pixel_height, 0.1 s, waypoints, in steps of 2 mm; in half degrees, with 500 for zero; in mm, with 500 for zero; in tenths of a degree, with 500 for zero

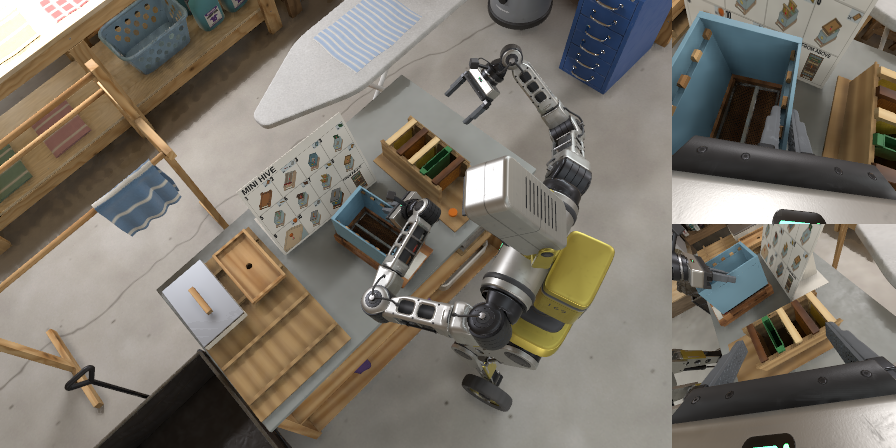R 151 1412 1040, -73 62 -30, -38 0 93, 110. L -84 1526 764, -55 70 45, 64 1 77, 12. Base. Camera 2486, -15 89 42, 99 16 0

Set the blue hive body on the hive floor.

R457106537500500500500 L388209475498500501488
